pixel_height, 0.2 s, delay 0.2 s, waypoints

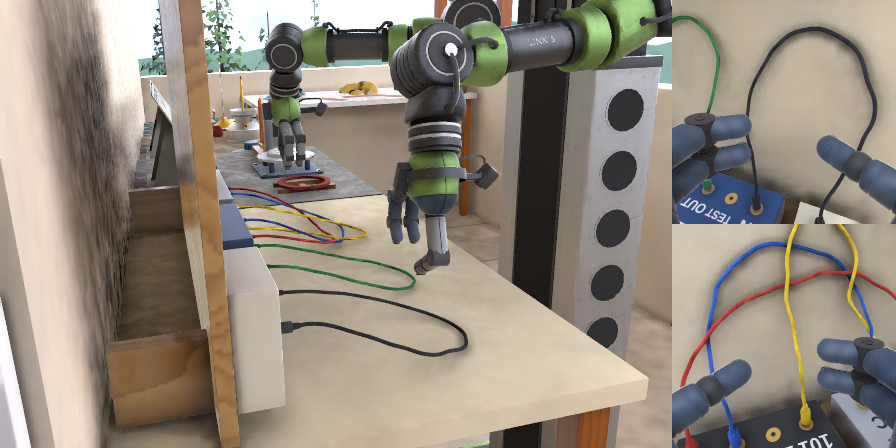R -98 267 1249, 7 96 -26, 27 -27 -93, 45, tips 0 -32 130, 12 31 131, -12 31 131. L 87 275 740, -15 94 31, 20 34 -92, 45, tips 0 32 130, 12 -30 131, -12 -30 131. Base. Camera 395, -1 30 95, 100 3 0

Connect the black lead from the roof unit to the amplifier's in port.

R289167128501500500501t500499500i500500500m500500500 L411255121500500500499t500500500i500500500m500500500 B500500500
